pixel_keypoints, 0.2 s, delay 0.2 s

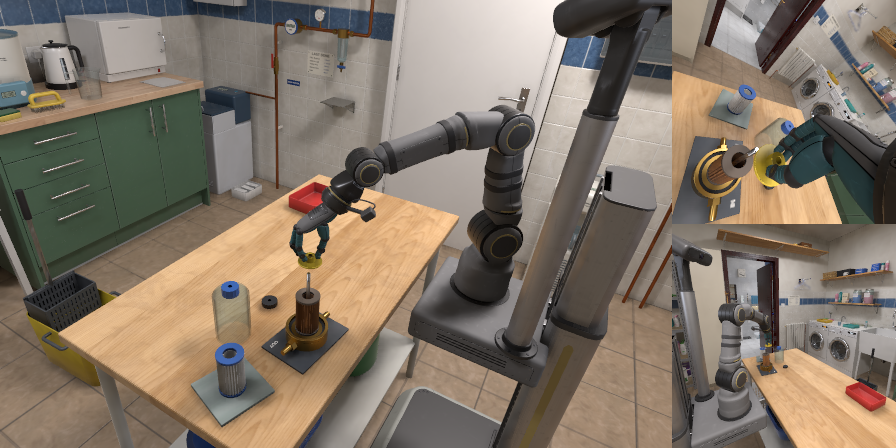R -55 65 912, -6 86 50, -97 8 -24, 15, tips 13 24 104, 17 51 106, 4 50 105. Base. Camera 1558, 6 -86 -50

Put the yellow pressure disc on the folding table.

R476479621478544611470546615t501512496i500490497m500495498 B500500500
